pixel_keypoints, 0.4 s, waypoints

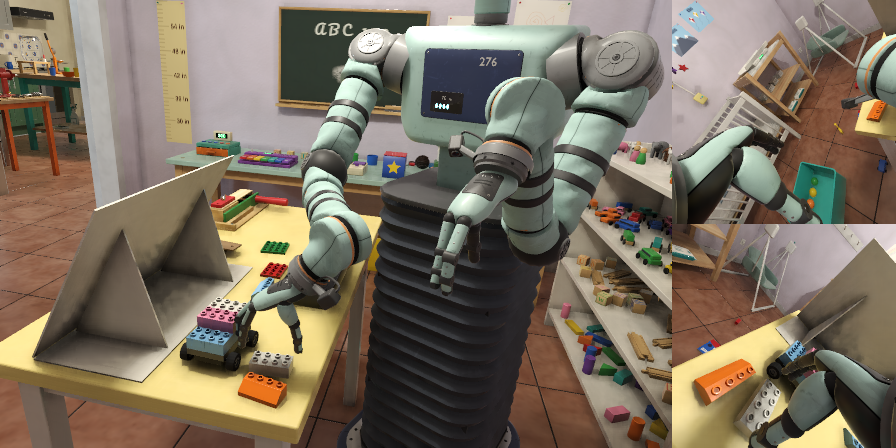R -102 184 687, -6 94 33, -99 -10 12, 75, tips 13 -4 104, 18 83 106, 4 84 105. L 143 51 519, -5 94 33, 61 -23 75, 81, tips 13 10 103, 18 -89 104, 3 -90 105. Base. Camera 457, 5 -94 -33

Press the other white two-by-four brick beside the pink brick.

R434602518462709517407697516t500500500i500500500m500500500 L636414500637545500602585500 B500500500
